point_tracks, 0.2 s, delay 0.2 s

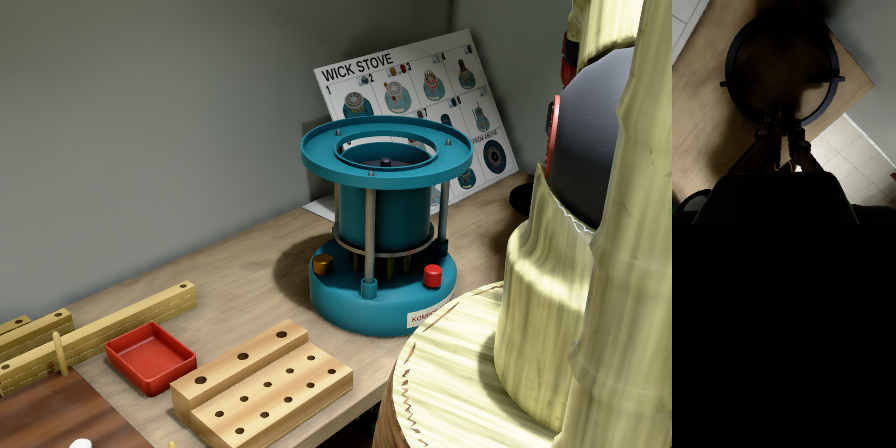R 401 -36 1220, 1 89 47, 100 -1 -1, 6. Camera 564, -1 -89 -46
0: (574.0, 137.8, 1.164)
1: (556.3, 202.3, 1.220)
2: (571.0, 202.2, 1.220)

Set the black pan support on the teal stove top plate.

0: (574.9, 131.1, 1.159)
1: (558.6, 196.1, 1.215)
2: (570.4, 196.1, 1.215)
